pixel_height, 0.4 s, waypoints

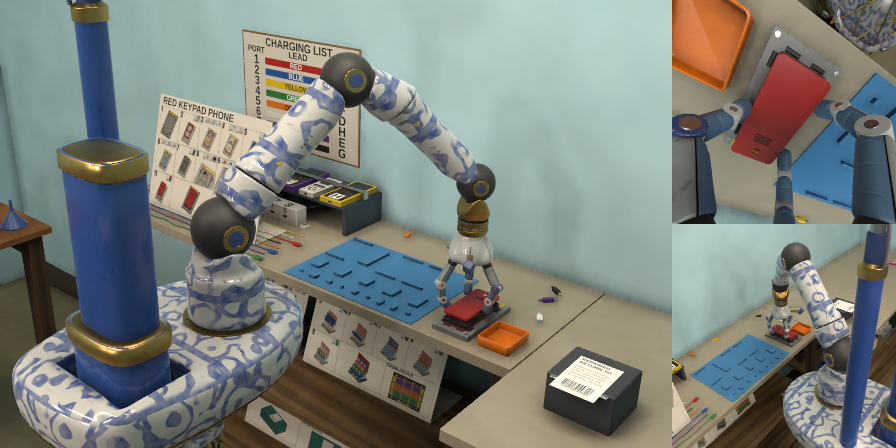R 265 797 1475, 0 100 0, -75 0 66, 73, tips 0 -46 147, 37 22 147, -38 22 147. Base. Camera 838, 0 39 92, 100 0 0

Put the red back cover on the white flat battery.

R466301034501500501485t500506499i499496500m502497500 B500500500
